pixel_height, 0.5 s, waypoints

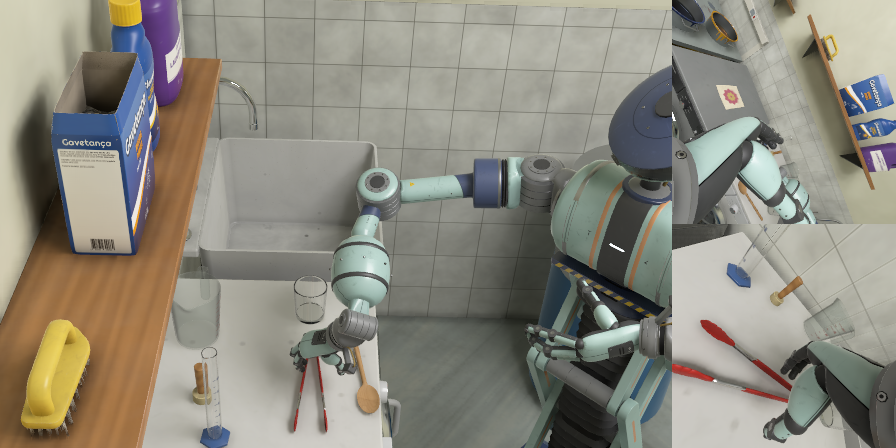R 15 1451 1403, 18 94 29, -96 9 27, 71, tips 15 4 125, 23 90 125, 6 90 125, -10 40 66. L 394 993 1105, -58 0 81, 74 -42 53, 96, tips 15 12 123, 21 -106 124, 4 -106 125, -13 -107 122. Camera 1508, 2 60 80, 100 -3 0

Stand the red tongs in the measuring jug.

R312374060524470507501t500500500i500500500m500500500r500500501 L557307515500500500500
